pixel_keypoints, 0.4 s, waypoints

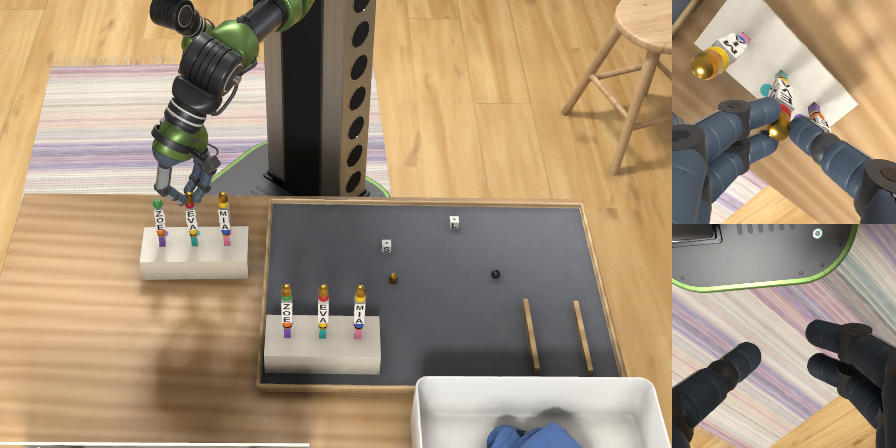R -321 -351 2322, -3 68 73, -62 56 -55, 27, tips 0 -23 145, 12 22 147, -12 22 147. L -241 -49 1563, -2 68 73, -75 47 -46, 5, tips 0 11 146, 12 -11 147, -12 -10 147. Base. Camera 2102, 2 -68 -73

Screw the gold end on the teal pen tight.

R362219500372275499360287501t500500500i500500500m500500500 L344370502345452506357453498t500491495i500507496m500507496 B500500500
